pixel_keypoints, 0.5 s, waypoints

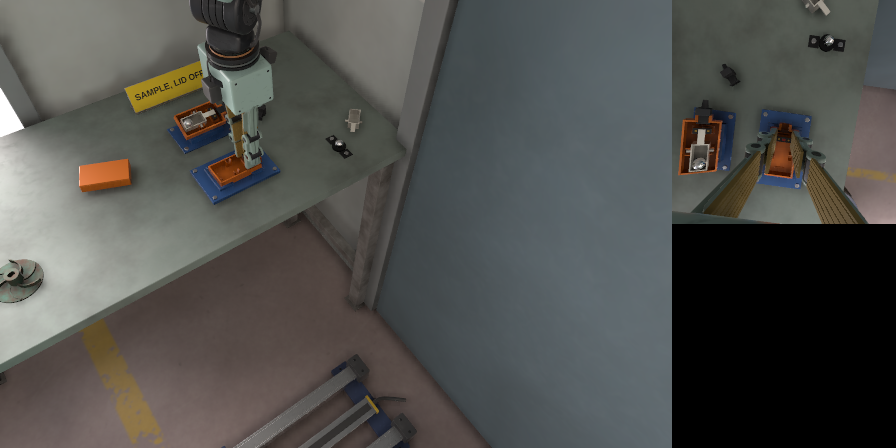R -185 -151 1069, -5 57 82, 59 68 -44, 27. Camera 835, 6 -58 -81

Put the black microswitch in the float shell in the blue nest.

R405324499406381498416399500
